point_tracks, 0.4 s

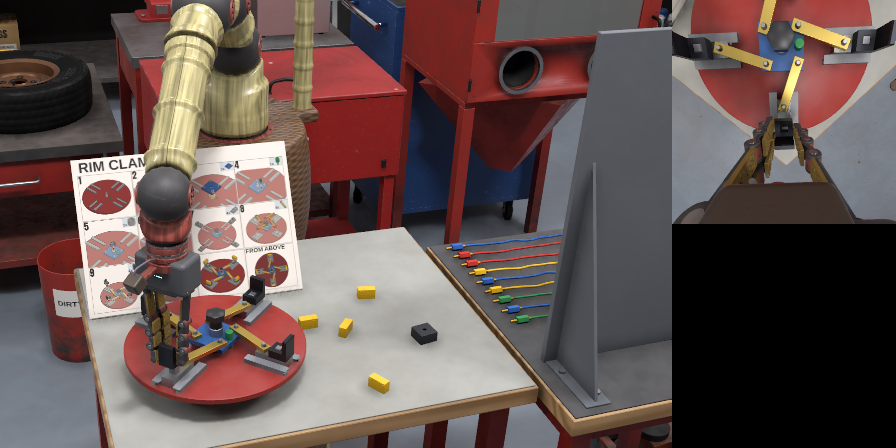R -264 201 1560, -4 88 47, 90 24 -37, 27. Base. Camera 1041, 4 -88 -47
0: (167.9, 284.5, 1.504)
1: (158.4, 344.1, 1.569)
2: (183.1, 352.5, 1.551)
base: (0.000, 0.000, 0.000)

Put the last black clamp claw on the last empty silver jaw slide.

0: (169.6, 284.2, 1.505)
1: (162.6, 344.6, 1.568)
2: (182.3, 351.2, 1.554)
